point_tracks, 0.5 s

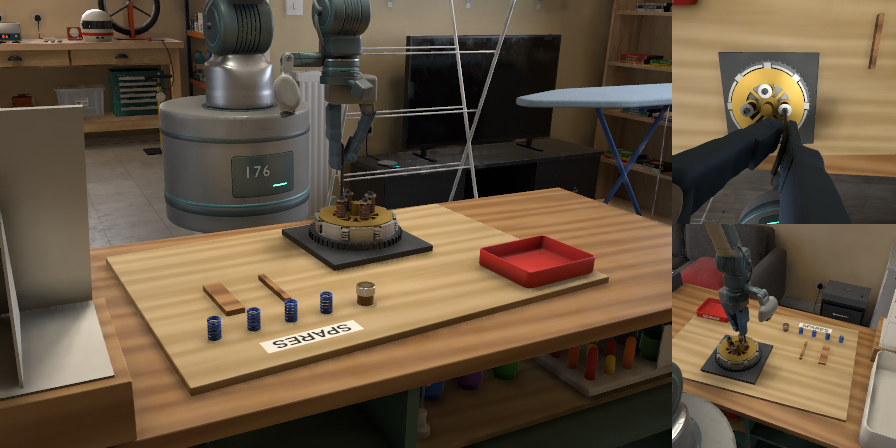R 6 -108 1164, -1 96 28, -97 5 -22, 4. Base. Camera 431, 1 -95 -32
0: (339.4, 90.9, 1.131)
1: (345.3, 160.8, 1.167)
2: (332.0, 161.3, 1.162)
base: (0.000, 0.000, 0.000)

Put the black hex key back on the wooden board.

0: (338.7, 90.6, 1.138)
1: (352.0, 160.4, 1.172)
2: (325.2, 161.3, 1.162)
